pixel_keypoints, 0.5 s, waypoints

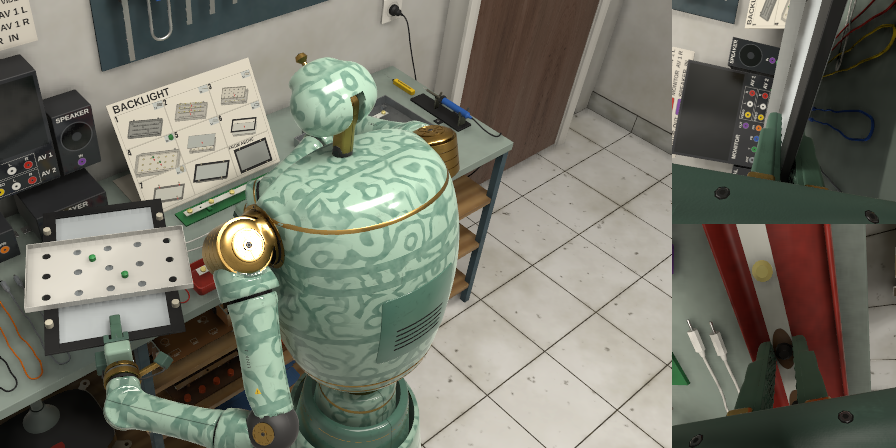R -211 52 1826, -24 54 80, 59 74 -32, 17. L -449 203 1531, -30 -66 69, -7 74 67, 7. Base. Camera 1314, 6 -74 -67

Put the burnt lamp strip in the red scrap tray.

R422499507407526508419550505 L286716501281650498280641501 B500500500
